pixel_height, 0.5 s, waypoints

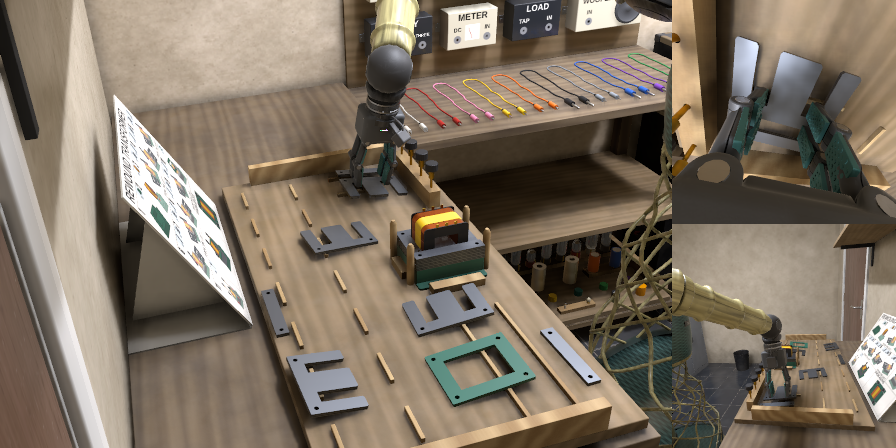R 35 673 1348, -17 97 15, -95 -12 -28, 47. Camera 728, -3 51 86, 100 5 0

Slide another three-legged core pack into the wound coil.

R370172051500500500482
